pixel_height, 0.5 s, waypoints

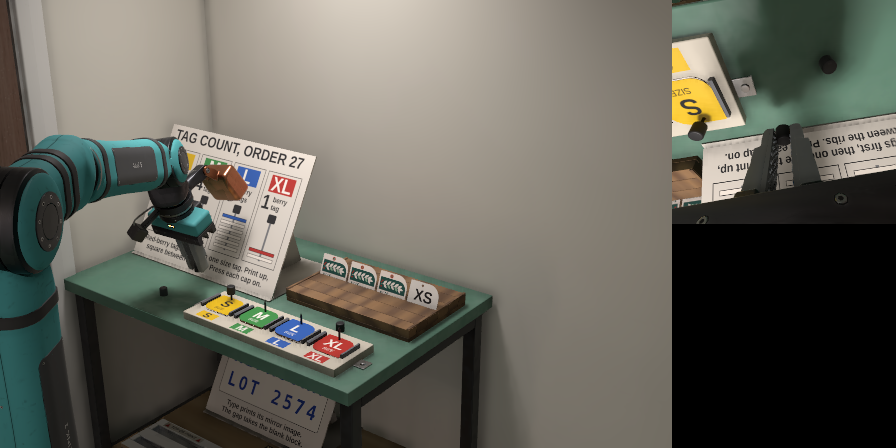R -267 721 1652, 19 94 28, -82 -1 57, 14. Camera 786, -1 37 93, 100 2 0

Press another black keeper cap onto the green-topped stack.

R253281068500509499493
